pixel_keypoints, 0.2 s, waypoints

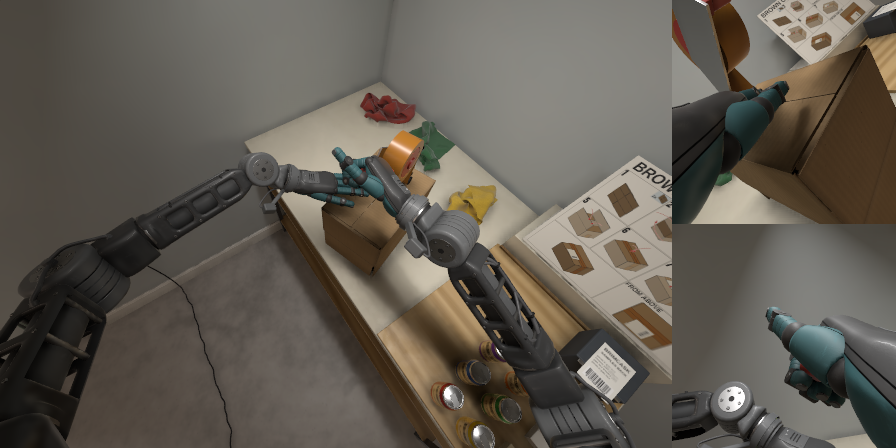R -3 -76 497, -87 0 49, -9 -99 -14, 0, tips 66 95 79, 22 41 73, 5 42 71, -12 45 73. L -9 -51 715, 29 41 86, -95 26 19, 21, tips 56 -104 75, 27 -143 97, 5 -136 117, -18 -145 98. Base. Head 10 62. Camera 1597, 0 -47 -88

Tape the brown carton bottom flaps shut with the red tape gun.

R553447498490461496489445496t499500500i500502495m500501495r500501498 L478441565486479555497473559t500500500i500501501m498496499r500501500 B500500500
